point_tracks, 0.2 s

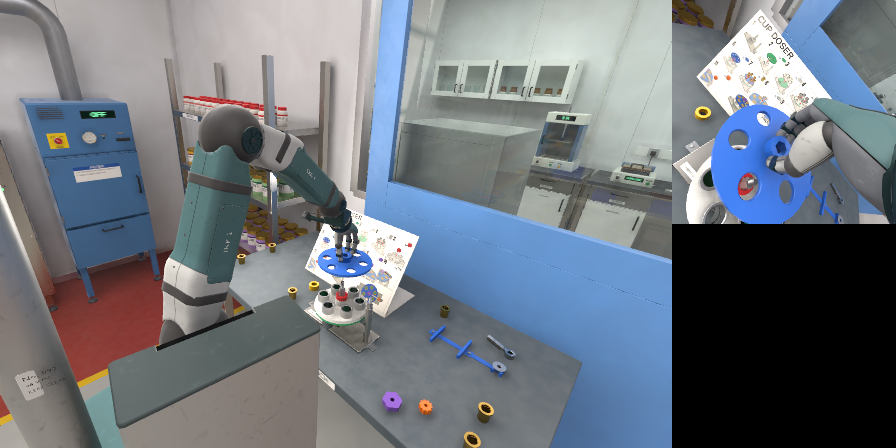R 27 96 1000, -5 91 40, 55 -31 78, 30, tips 15 24 124, 22 69 125, 4 69 125. Base. Camera 729, 5 -91 -40
0: (346.2, 218.3, 0.952)
1: (339.5, 256.9, 0.980)
2: (348.0, 250.7, 1.019)
3: (0.015, 0.024, 0.124)
4: (0.022, 0.069, 0.125)
5: (0.004, 0.069, 0.125)
base: (0.000, 0.000, 0.000)

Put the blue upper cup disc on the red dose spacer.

0: (344.5, 229.0, 0.929)
1: (338.9, 267.1, 0.964)
2: (345.3, 262.4, 0.991)
3: (0.017, 0.045, 0.118)
4: (0.020, 0.056, 0.121)
5: (0.004, 0.061, 0.122)
